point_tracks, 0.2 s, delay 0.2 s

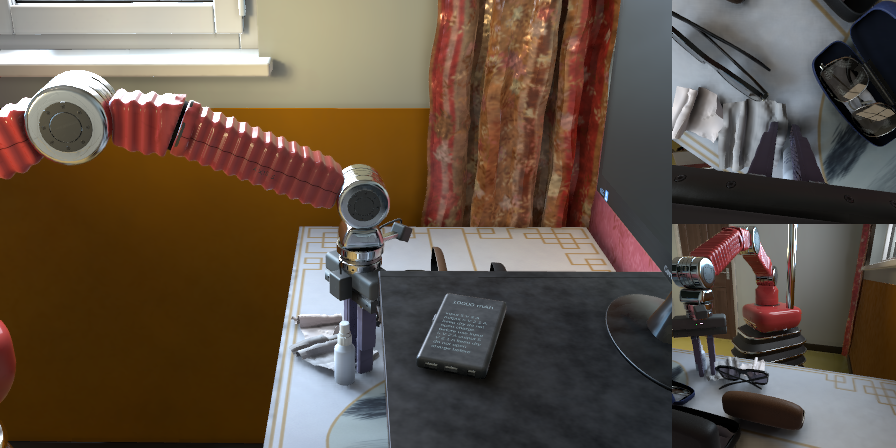R 36 212 1237, 0 92 39, 52 33 -79, 20. Camera 1441, -1 -92 -39
0: (359.0, 290.4, 1.190)
1: (351.4, 352.7, 1.253)
2: (365.3, 364.6, 1.221)

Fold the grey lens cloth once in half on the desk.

0: (359.1, 292.3, 1.191)
1: (354.8, 357.4, 1.246)
2: (361.8, 363.4, 1.230)
